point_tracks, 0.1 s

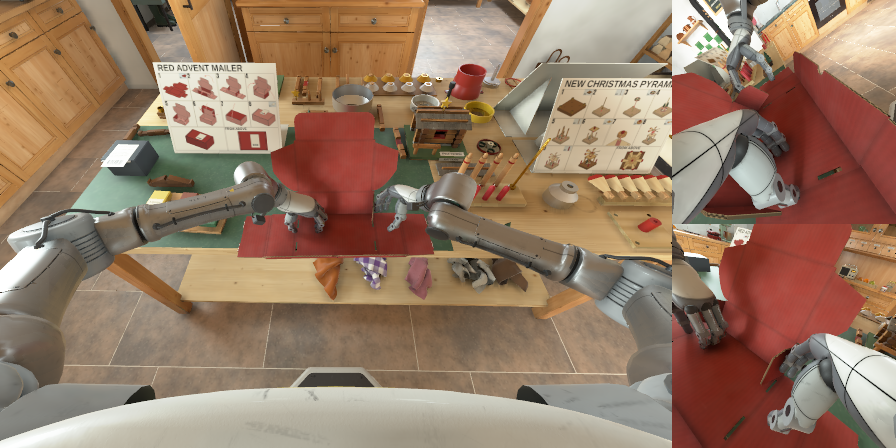R 142 -20 766, -33 63 70, -32 -77 55, 59, tips 12 13 134, 25 88 135, 6 89 135, -12 89 131. L -89 15 788, 0 58 82, -99 13 -9, 51, tips 13 -15 134, 24 -82 135, 6 -82 135, -11 -84 131. Base. Head 0 54. Camera 1428, 0 -58 -81
0: (404.5, 186.4, 0.681)
1: (389.3, 226.8, 0.744)
2: (378.0, 206.3, 0.787)
3: (0.012, 0.013, 0.134)
4: (0.025, 0.088, 0.135)
5: (0.006, 0.089, 0.135)
6: (-0.012, 0.089, 0.131)
10: (301.4, 202.5, 0.690)
11: (293.9, 229.5, 0.785)
12: (317.3, 226.5, 0.791)
13: (0.013, -0.015, 0.134)
14: (0.024, -0.082, 0.135)
15: (0.006, -0.082, 0.135)
16: (-0.011, -0.084, 0.131)
base: (0.000, 0.000, 0.000)
head: (0.000, 0.949)

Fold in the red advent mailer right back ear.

0: (397.1, 184.6, 0.693)
1: (383.4, 225.8, 0.751)
2: (369.9, 204.8, 0.796)
3: (0.011, 0.009, 0.134)
4: (0.026, 0.093, 0.135)
5: (0.006, 0.093, 0.135)
6: (-0.012, 0.093, 0.131)
10: (300.6, 206.4, 0.701)
11: (296.3, 232.5, 0.796)
12: (314.4, 230.0, 0.801)
13: (0.014, -0.024, 0.134)
14: (0.025, -0.080, 0.135)
15: (0.006, -0.083, 0.135)
16: (-0.011, -0.085, 0.131)
